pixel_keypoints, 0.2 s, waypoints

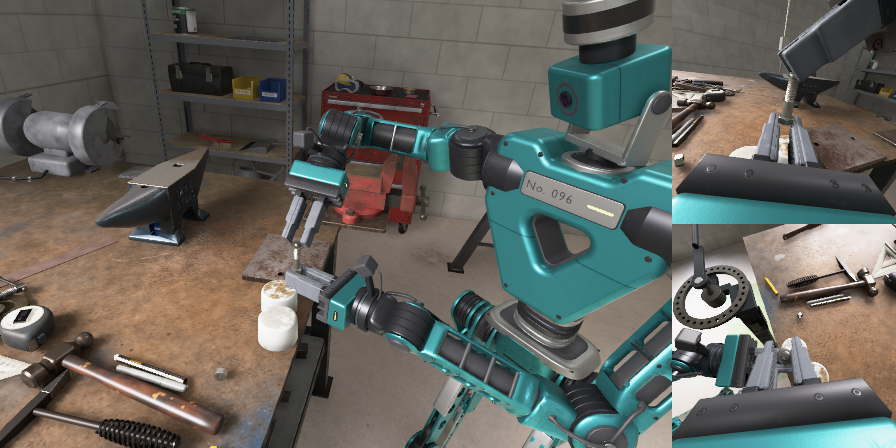R -63 20 654, -33 91 -27, -93 -25 28, 23. L -67 90 690, -85 -32 42, 52 -34 78, 17. Camera 518, 6 -88 -46

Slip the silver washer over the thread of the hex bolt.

R485426504467524509456519499 L520617500464572491457580510
